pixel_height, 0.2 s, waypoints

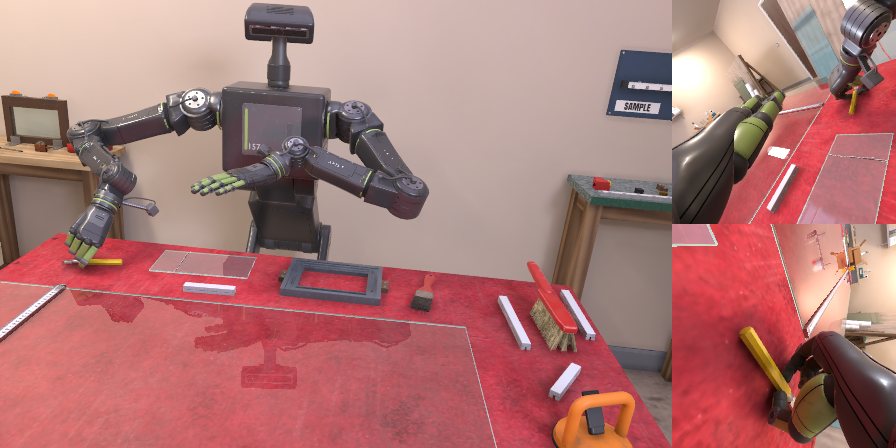R -557 592 1214, -47 88 -10, 20 0 -98, 5, tips 18 30 108, 19 54 109, 7 45 62, -10 43 56, -22 42 51. L -229 456 1271, -36 89 -30, 68 46 57, 29, tips 55 -104 75, 27 -143 97, 5 -153 102, -18 -145 97, -40 -124 84. Base. Camera 593, 2 35 94, 100 -7 0

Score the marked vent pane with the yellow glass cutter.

R079265000500500500505t500496500i500504499m500500500r500500500l501499500 L225210137t500500500i500499500r500500500l500500500 B500500500
